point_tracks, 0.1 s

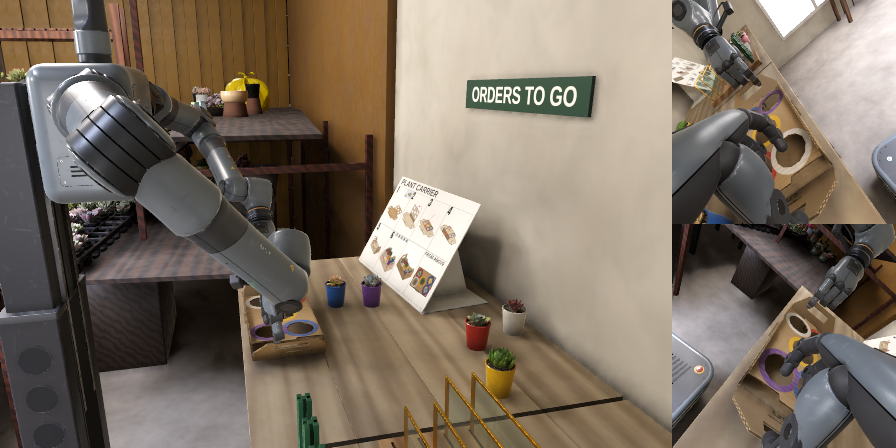R -121 207 985, -1 96 29, -24 -29 93, 41, tips 16 6 116, 27 84 117, 6 44 75, -13 40 67. L -193 129 1258, 3 97 25, -24 -23 94, 45, tips 17 -3 116, 27 -84 117, 6 -43 74, -13 -40 67. Base. Camera 540, -1 -96 -26
0: (271.5, 271.8, 0.950)
1: (275.3, 336.1, 0.957)
2: (271.5, 321.0, 1.013)
3: (0.016, 0.006, 0.116)
4: (0.027, 0.084, 0.117)
5: (0.006, 0.044, 0.075)
6: (-0.013, 0.040, 0.067)
10: (254.8, 228.3, 1.229)
11: (257.0, 270.3, 1.289)
12: (259.5, 278.8, 1.228)
13: (0.017, -0.003, 0.116)
14: (0.027, -0.084, 0.117)
15: (0.006, -0.043, 0.074)
16: (-0.013, -0.040, 0.067)
base: (0.000, 0.000, 0.000)

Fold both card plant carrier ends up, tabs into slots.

0: (270.9, 267.8, 0.956)
1: (273.4, 330.0, 0.970)
2: (270.1, 317.1, 1.017)
3: (0.017, 0.016, 0.113)
5: (0.006, 0.044, 0.074)
6: (-0.013, 0.040, 0.068)
10: (255.1, 226.8, 1.222)
11: (257.4, 270.6, 1.273)
12: (259.3, 276.9, 1.224)
13: (0.017, -0.016, 0.113)
15: (0.006, -0.043, 0.075)
16: (-0.013, -0.041, 0.066)
